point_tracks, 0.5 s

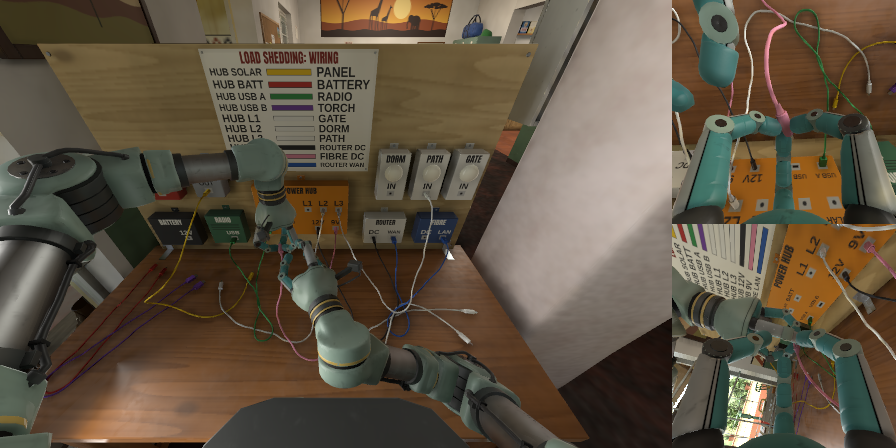R -85 66 515, -41 -54 73, -14 83 53, 32, tips 0 -24 146, 21 12 146, -21 12 146. L -143 64 593, -1 80 60, -89 26 -36, 9, tips 0 15 132, 9 -6 131, -10 -6 131. Base. Head 0 36. Camera 609, 0 -81 -59
0: (316.5, 291.6, 0.427)
1: (298.7, 242.9, 0.501)
2: (297.4, 260.3, 0.529)
3: (0.000, -0.024, 0.146)
4: (0.021, 0.012, 0.146)
5: (-0.021, 0.012, 0.146)
10: (274.0, 209.2, 0.521)
11: (275.6, 248.9, 0.588)
12: (286.5, 245.6, 0.598)
13: (0.000, 0.015, 0.132)
14: (0.009, -0.006, 0.131)
15: (-0.010, -0.006, 0.131)
base: (0.000, 0.000, 0.000)
head: (0.001, 0.628)

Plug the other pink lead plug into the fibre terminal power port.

0: (308.6, 297.3, 0.435)
1: (291.9, 248.6, 0.509)
2: (290.6, 265.7, 0.536)
10: (275.5, 204.5, 0.512)
11: (278.8, 245.4, 0.578)
12: (286.0, 242.6, 0.587)
13: (0.000, 0.007, 0.127)
14: (0.008, -0.001, 0.129)
15: (-0.007, 0.001, 0.128)
